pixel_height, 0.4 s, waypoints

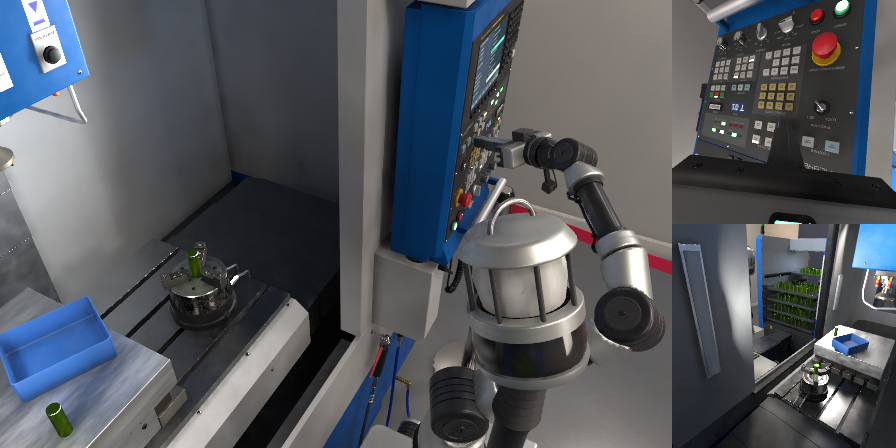R 342 755 1226, -50 34 80, -85 0 -53, 0. Camera 1121, -1 64 77, 100 1 0

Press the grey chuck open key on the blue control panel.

R499153363497499498500
